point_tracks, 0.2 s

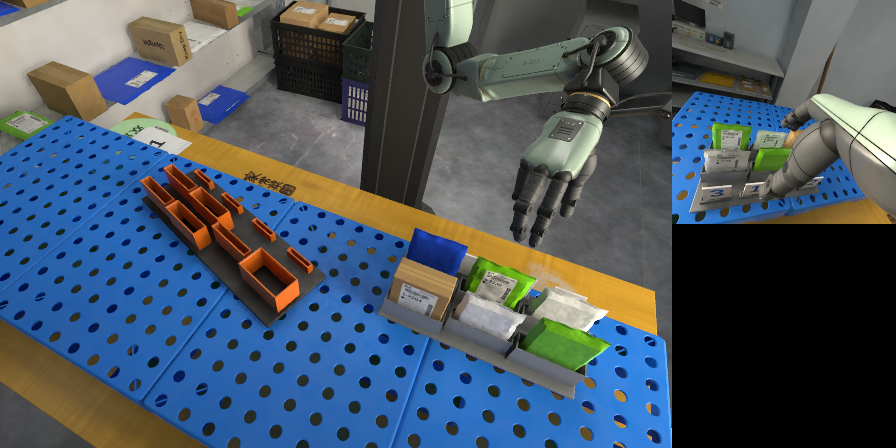R 343 -6 621, 2 87 50, -78 33 -53, 107, tips 20 -8 149, 30 116 152, 8 121 150, -13 48 80. Camera 774, 1 -65 -76
0: (568.2, 147.6, 0.561)
1: (566.0, 207.5, 0.654)
2: (527.3, 232.8, 0.587)
3: (0.020, -0.008, 0.149)
4: (0.030, 0.116, 0.152)
5: (0.008, 0.121, 0.150)
6: (-0.013, 0.048, 0.080)

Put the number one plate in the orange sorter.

0: (588.3, 164.9, 0.575)
1: (553.8, 217.0, 0.683)
2: (539.0, 241.2, 0.604)
3: (0.020, 0.002, 0.149)
4: (0.031, 0.110, 0.150)
5: (0.008, 0.110, 0.150)
